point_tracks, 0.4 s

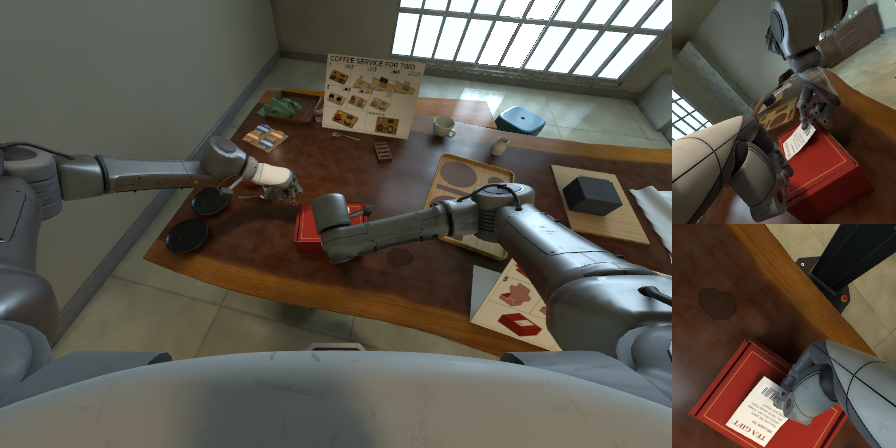R 5 12 751, 0 -33 94, -1 94 33, 0, tips 18 45 133, 18 54 135, 7 48 68, -12 47 60. L -135 -68 745, 24 52 82, -97 15 19, 0, tips 23 -48 87, 19 -52 135, 7 -47 80, -11 -44 72. Base. Head 0 57. Camera 754, 0 -54 -84
0: (336.6, 242.7, 0.638)
1: (336.6, 223.9, 0.747)
2: (336.5, 229.9, 0.754)
3: (0.018, 0.045, 0.133)
4: (0.018, 0.054, 0.135)
5: (0.007, 0.048, 0.068)
6: (-0.012, 0.047, 0.060)
10: (273.7, 174.4, 0.646)
11: (288.1, 201.5, 0.746)
12: (294.2, 200.4, 0.743)
13: (0.023, -0.048, 0.087)
14: (0.019, -0.052, 0.135)
15: (0.007, -0.047, 0.080)
16: (-0.011, -0.044, 0.072)
base: (0.000, 0.000, 0.000)
head: (0.000, 0.998)

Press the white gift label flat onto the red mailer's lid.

3: (0.022, 0.076, 0.117)
4: (0.024, 0.025, 0.119)
10: (290.5, 175.3, 0.657)
11: (302.5, 201.9, 0.758)
12: (308.5, 200.8, 0.754)
14: (0.019, -0.052, 0.134)
head: (0.002, 0.997)
